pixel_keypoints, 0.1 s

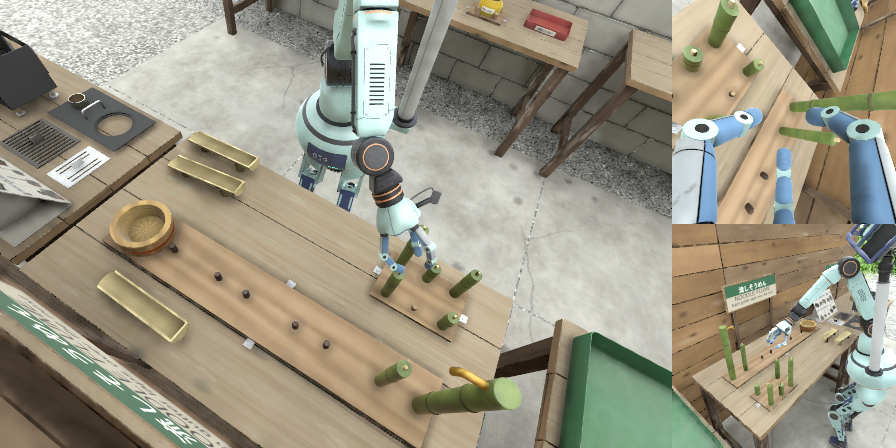R 173 79 699, 42 85 33, -36 49 -79, 53, tips 0 -35 147, 30 17 147, -30 17 147. Base. Camera 891, 11 -53 -84

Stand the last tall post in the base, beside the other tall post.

R560457541582509545579537541t500500500i500500500m500500500 B500500500
